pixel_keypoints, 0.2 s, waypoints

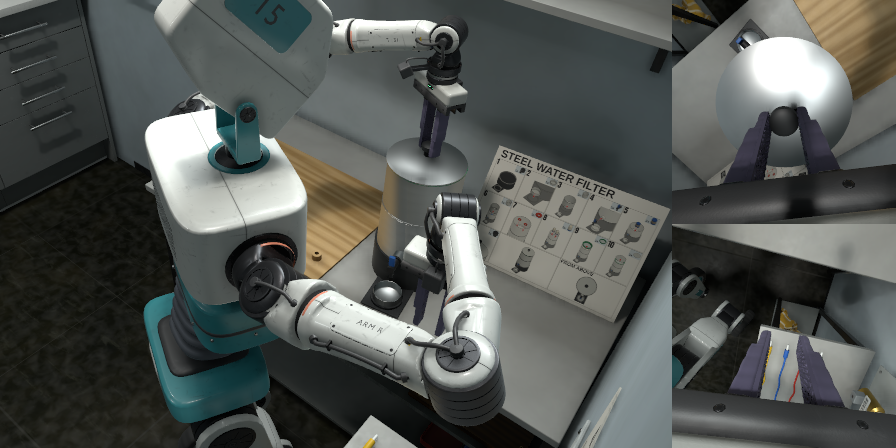R 169 177 1088, -5 75 66, 84 39 -38, 32. L 208 -172 1335, -4 75 66, -42 -62 67, 32. Base. Camera 1119, 5 -75 -66

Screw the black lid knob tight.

R603576501579635500605655500 L600313501585373504600395499 B500500500
